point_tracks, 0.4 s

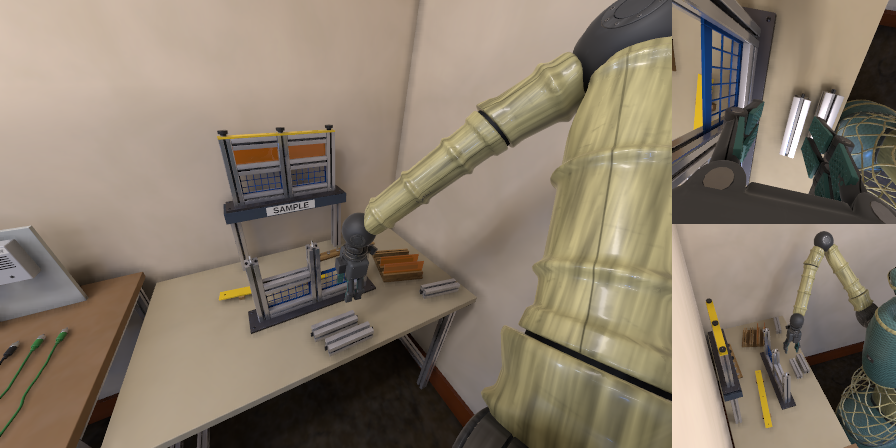R 40 196 700, -8 78 62, 34 60 -72, 62. Base. Head -31 30. Camera 678, 0 -87 -50
0: (352.6, 259.4, 0.626)
1: (343.0, 275.6, 0.729)
2: (352.8, 296.7, 0.670)
base: (0.000, 0.000, 0.000)
head: (-0.540, 0.523)

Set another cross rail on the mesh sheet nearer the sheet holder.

0: (381.6, 256.3, 0.666)
1: (369.9, 273.2, 0.768)
2: (381.0, 292.6, 0.706)
